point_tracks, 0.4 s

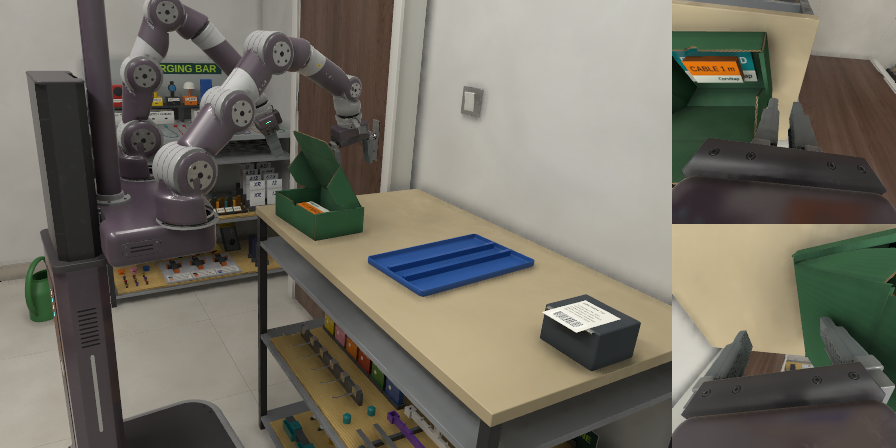R 48 -169 1545, 10 82 56, -84 37 -39, 94. L -176 -217 1633, 30 80 52, -38 -40 84, 18. Base. Camera 544, 4 -94 -34
0: (348.4, 123.5, 1.478)
1: (368.6, 156.5, 1.568)
2: (335.0, 169.7, 1.523)
10: (261.1, 113.3, 1.571)
11: (274.1, 148.1, 1.649)
12: (277.7, 151.8, 1.617)
base: (0.000, 0.000, 0.000)

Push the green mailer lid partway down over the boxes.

0: (341.8, 132.2, 1.475)
1: (361.7, 165.3, 1.565)
2: (327.7, 178.0, 1.519)
10: (249.5, 110.0, 1.554)
11: (259.1, 148.9, 1.616)
12: (257.2, 151.2, 1.598)
